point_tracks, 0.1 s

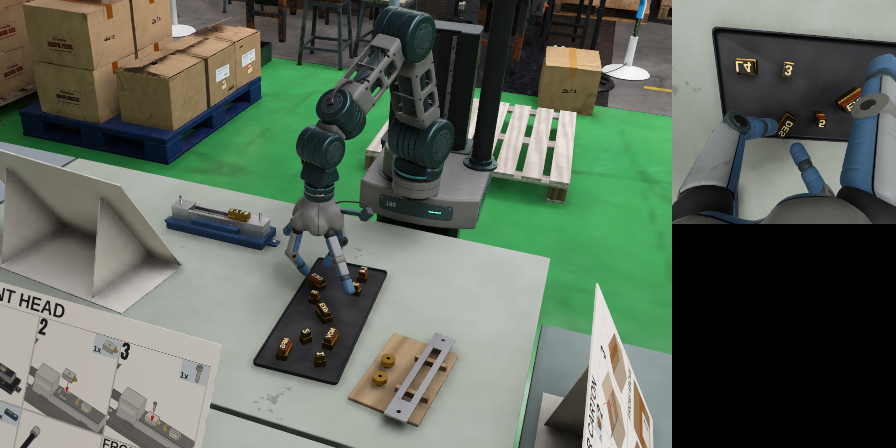R -40 83 1441, -5 87 50, -85 23 -47, 30, tips 0 -24 157, 124 0 138, 0 25 158, -124 0 138. Base. Camera 1703, 4 -86 -50
0: (317.3, 212.3, 1.381)
1: (325.8, 260.2, 1.453)
2: (304.7, 266.4, 1.429)
3: (0.000, -0.024, 0.157)
4: (0.124, 0.000, 0.138)
5: (0.000, 0.025, 0.158)
6: (-0.124, 0.000, 0.138)
base: (0.000, 0.000, 0.000)

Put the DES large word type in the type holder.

0: (317.3, 216.2, 1.383)
1: (326.6, 263.8, 1.454)
2: (305.5, 270.1, 1.431)
6: (-0.123, 0.000, 0.138)
